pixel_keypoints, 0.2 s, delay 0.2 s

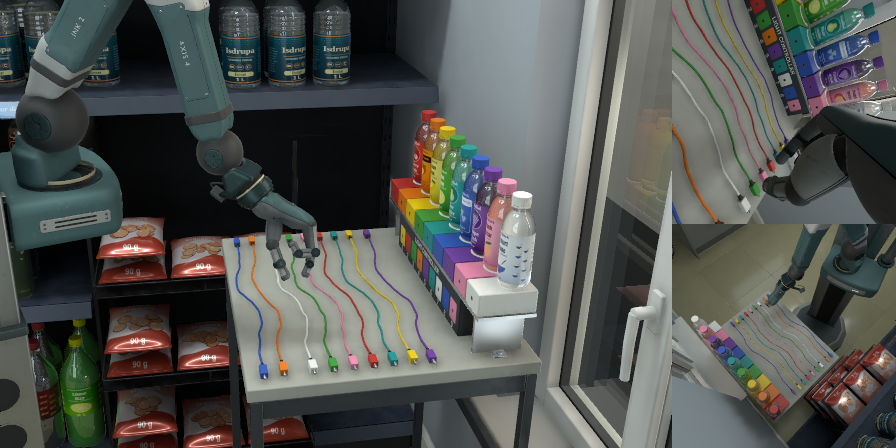R -68 79 1388, 9 100 -1, 94 -9 33, 10, tips 15 29 125, 15 64 125, 6 44 74. Base. Camera 752, 1 -92 -39

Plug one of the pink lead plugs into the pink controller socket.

R458473497457581497474578497i500501500m500500500 B500500500
